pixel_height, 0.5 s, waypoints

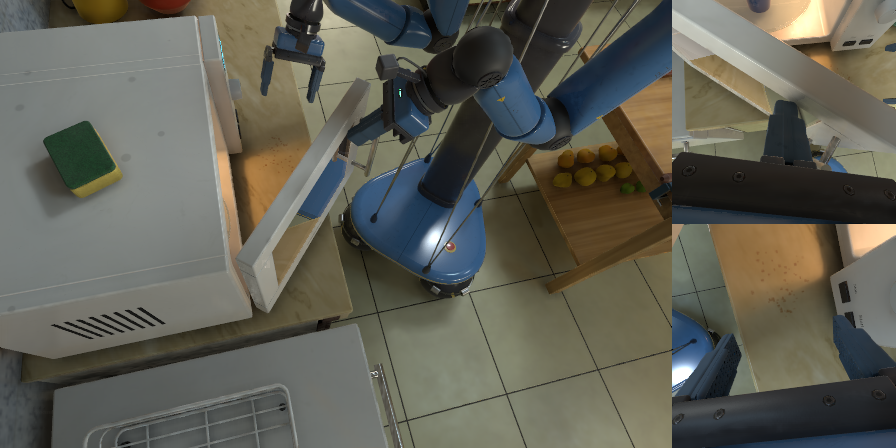R -53 691 637, -21 88 -43, -94 -30 -14, 94. L 78 550 421, -65 76 -3, 5 7 100, 0. Camera 755, 7 90 42, 100 -7 0

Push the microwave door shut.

R287091064499500499500 L280115205492505501500
